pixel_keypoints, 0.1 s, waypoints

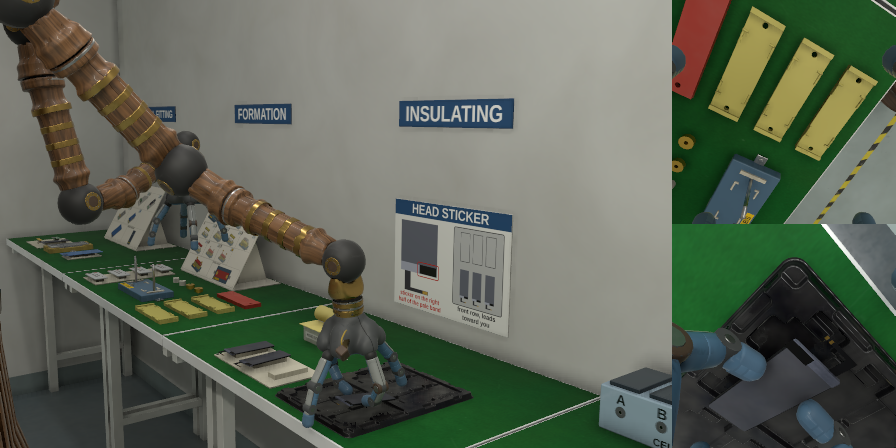R 41 344 1412, 9 97 22, -59 -12 80, 41, tips 0 -32 163, 116 0 177, 0 29 162, -116 0 177. L -445 44 2169, 0 99 15, 34 14 -93, 195, tips 0 110 179, 110 0 179, 0 -110 179, -110 0 179. Camera 591, 0 -99 -15

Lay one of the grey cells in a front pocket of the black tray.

R514681501527771505512761497t500508495i500500500m500488493r500500500 L352461501
